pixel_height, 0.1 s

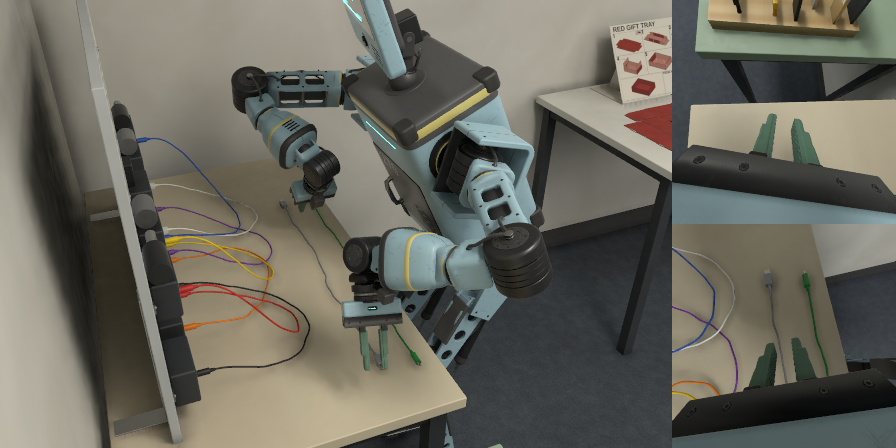R -104 918 1560, -23 82 52, 92 2 38, 22. L 51 903 938, 6 82 -56, -99 0 -10, 22. Base. Camera 1007, -1 53 85, 100 3 0

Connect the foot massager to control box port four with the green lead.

R313208074500514499500 L389379077499488499500 B500500500
